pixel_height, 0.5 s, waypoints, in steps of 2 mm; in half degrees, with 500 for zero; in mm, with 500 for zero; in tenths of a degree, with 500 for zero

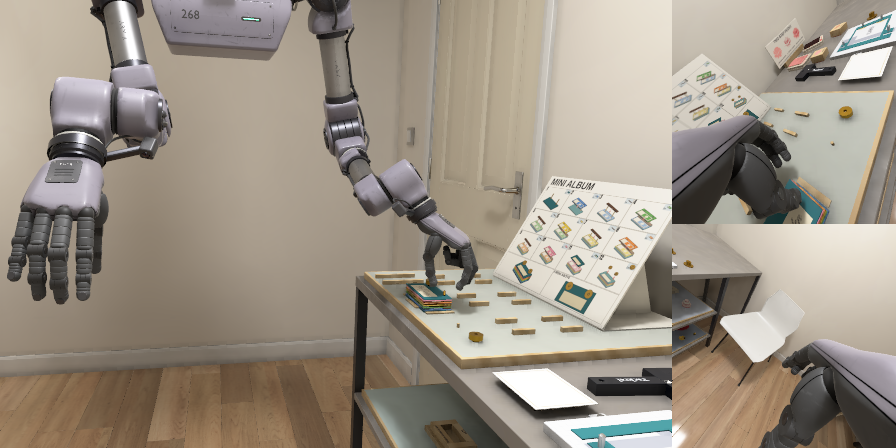R -287 162 601, 0 100 0, 23 0 -97, 96, tips 15 -12 123, 26 105 124, 5 106 125, -16 106 122, -40 102 103. L 232 270 1042, 0 100 0, -96 -1 29, 36, tips 15 -21 125, 23 -72 125, 5 -72 125, -11 -40 66, -27 -38 59. Base. Camera 1154, 0 15 99, 100 -3 0

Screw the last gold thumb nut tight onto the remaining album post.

R083275496500500500500 L476314433501445500501t500500500i500500500m500500500r500500500l500500500 B500500500
